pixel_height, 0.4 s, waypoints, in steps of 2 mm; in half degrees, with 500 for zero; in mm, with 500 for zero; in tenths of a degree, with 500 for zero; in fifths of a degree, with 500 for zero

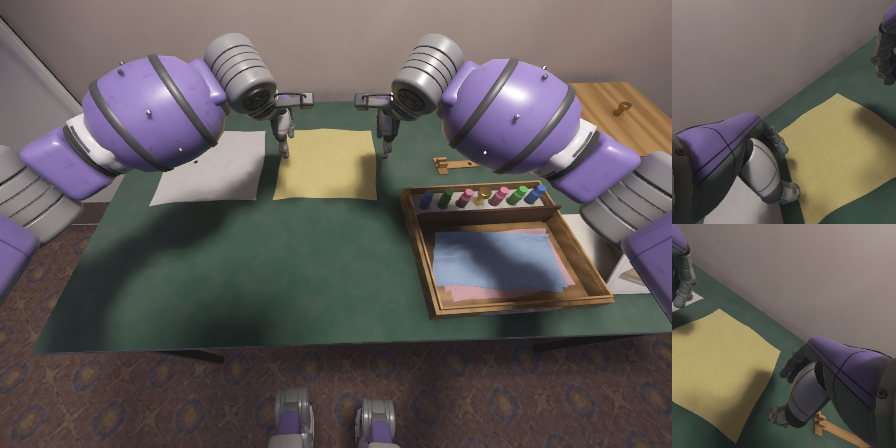R 103 378 442, 0 100 0, 0 0 100, 46, tips 15 17 124, 21 77 125, 4 78 126, -13 78 122. L -105 378 443, 1 100 0, 0 0 -100, 46, tips 15 -17 124, 21 -77 125, 4 -77 125, -13 -78 121. Base. Head 0 58. Camera 1295, 0 85 53, 100 0 0

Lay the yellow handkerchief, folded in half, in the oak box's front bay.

R383141459500500500501t500500500i500500500m500500500r500500500 L286141459500500500500t500500500i500501500m500500500r500500500 B512527497
